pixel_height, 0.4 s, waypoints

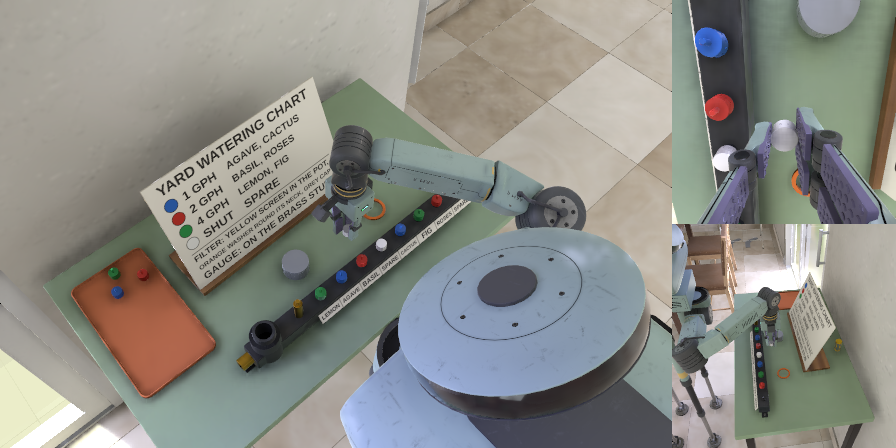R 25 1062 655, -1 100 0, -67 0 74, 20. Base. Camera 1160, 0 85 53, 100 0 0

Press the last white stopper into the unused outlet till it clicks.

R415191113500500499480 B500500500
